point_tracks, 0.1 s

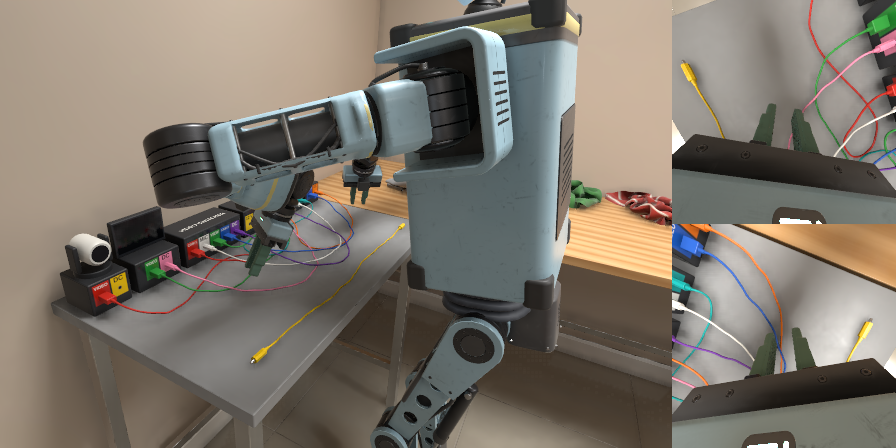R 69 -76 1276, -8 68 73, 99 -1 12, 23. L -176 91 863, -42 89 20, -42 -38 83, 23. Base. Camera 1320, 4 -92 -39
0: (362.0, 169.1, 1.188)
1: (350.2, 198.7, 1.273)
2: (363.8, 198.7, 1.279)
10: (273.9, 215.3, 0.840)
11: (249.5, 260.9, 0.881)
12: (254.7, 270.4, 0.845)
base: (0.000, 0.000, 0.000)

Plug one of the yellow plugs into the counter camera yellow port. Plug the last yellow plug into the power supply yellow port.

0: (373.2, 170.1, 1.186)
1: (363.0, 199.2, 1.275)
2: (376.9, 199.9, 1.274)
10: (275.8, 224.2, 0.802)
11: (249.6, 273.8, 0.834)
12: (258.5, 283.5, 0.801)
